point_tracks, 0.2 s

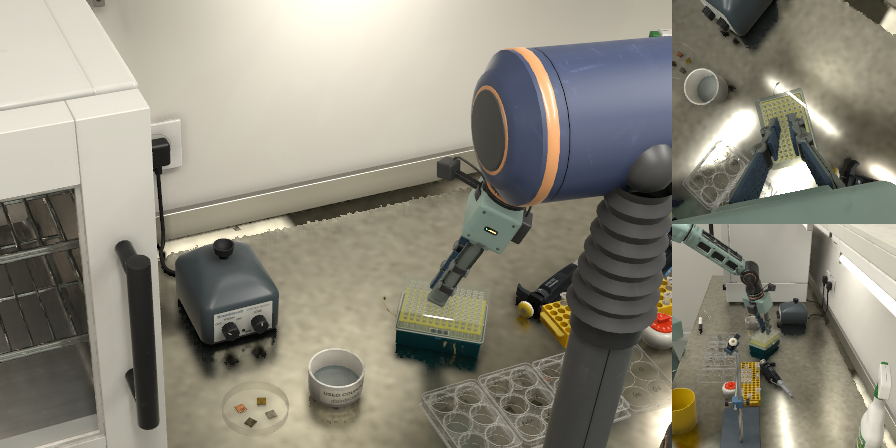R 149 87 1563, -39 69 61, 20 -58 79, 16. Camera 1068, 5 -81 -59
0: (481.9, 225.6, 1.490)
1: (440.0, 293.3, 1.549)
2: (443.2, 277.0, 1.578)

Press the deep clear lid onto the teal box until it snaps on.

0: (480.2, 233.8, 1.500)
1: (438.9, 301.2, 1.557)
2: (442.1, 285.1, 1.586)
